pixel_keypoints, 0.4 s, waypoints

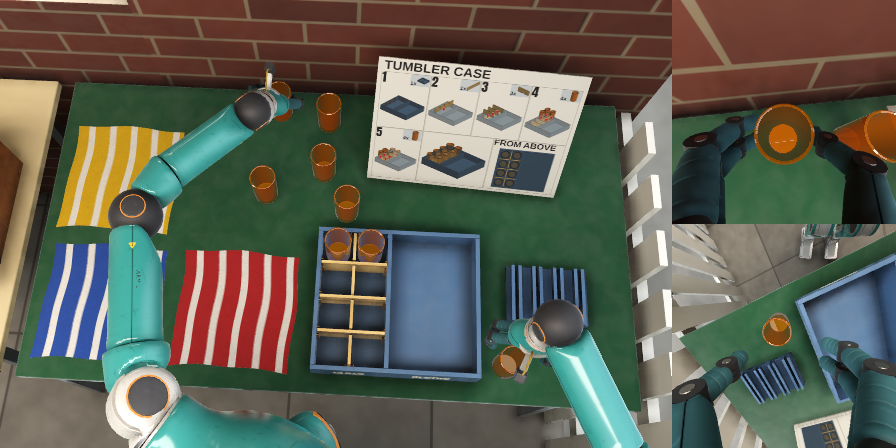R 334 227 1265, 1 34 94, -91 -39 15, 79, tips 0 -49 145, 12 47 147, -12 47 147. L -128 -285 1558, 14 -30 95, 98 21 -8, 47, tips 0 32 145, 12 -31 146, -12 -32 146. Base. Camera 1461, -1 -34 -94

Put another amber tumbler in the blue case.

R699667500709703499655667500t500500500i500500500m500500500 L423326411450318418425310418t500483495i500513497m500513497 B500500500
